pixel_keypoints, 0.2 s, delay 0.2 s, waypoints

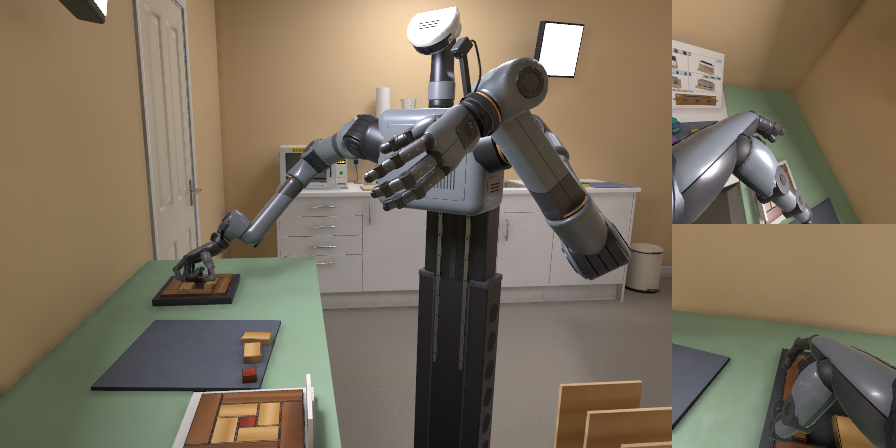R -421 176 1434, 0 94 -35, -100 3 8, 29, tips 17 15 108, 27 78 109, 6 44 74, -13 40 66. L 67 -85 681, -83 36 42, 19 -53 83, 96, tips 17 13 122, 29 -106 123, 6 -107 125, -18 -107 121. Base. Camera 524, 0 -98 -20

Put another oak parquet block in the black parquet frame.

R375541462375596445361597444t500500500i500500500m500500500r500500500 L625353500 B500500500
